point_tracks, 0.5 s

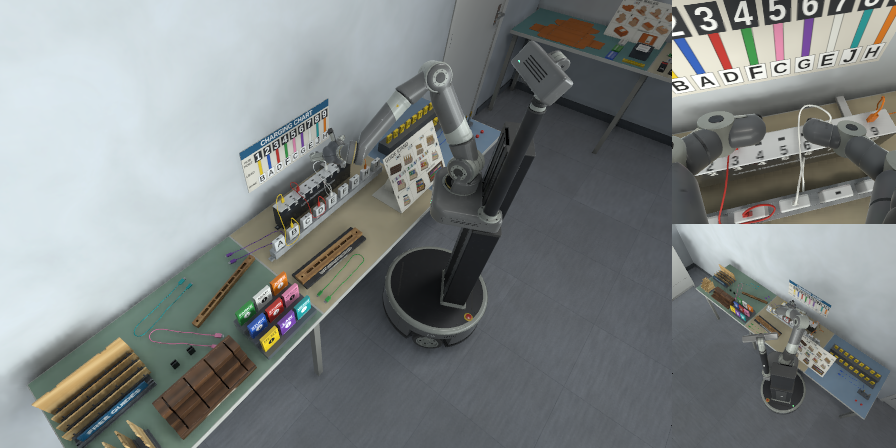R -67 -319 1709, -52 -17 84, 82 -39 42, 29, tips 0 -27 158, 30 123 158, 0 26 160, -30 124 157. Base. Camera 1442, 0 -65 -76
0: (333.8, 151.4, 1.609)
1: (315.3, 152.8, 1.699)
2: (324.5, 149.3, 1.720)
3: (0.000, -0.027, 0.158)
4: (0.030, 0.123, 0.158)
5: (0.000, 0.026, 0.160)
6: (-0.030, 0.124, 0.157)
base: (0.000, 0.000, 0.000)

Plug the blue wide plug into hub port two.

0: (353.8, 128.7, 1.666)
1: (334.3, 129.7, 1.754)
2: (343.4, 128.5, 1.777)
4: (0.030, 0.124, 0.157)
5: (0.000, 0.026, 0.161)
